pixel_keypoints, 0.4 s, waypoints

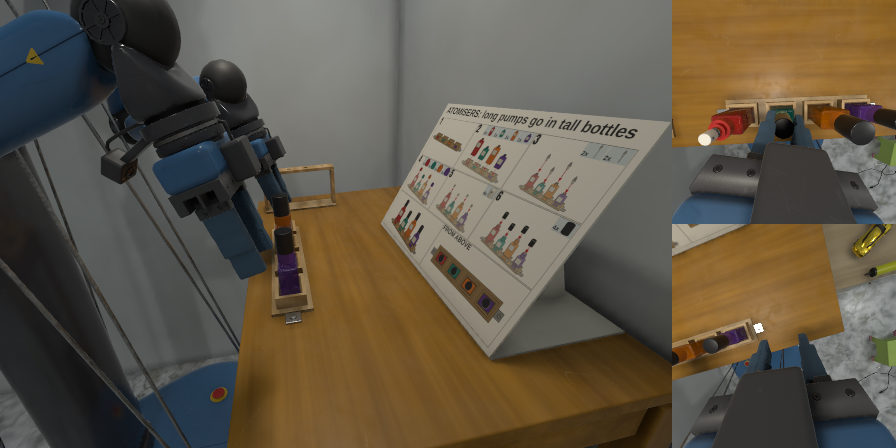R -89 31 348, 35 85 39, 6 39 -92, 41. L -106 -44 619, 37 86 36, -4 40 -92, 26. Base. Camera 315, -5 -92 -40

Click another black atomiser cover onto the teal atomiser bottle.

L417383505444473523446467486 B500500500
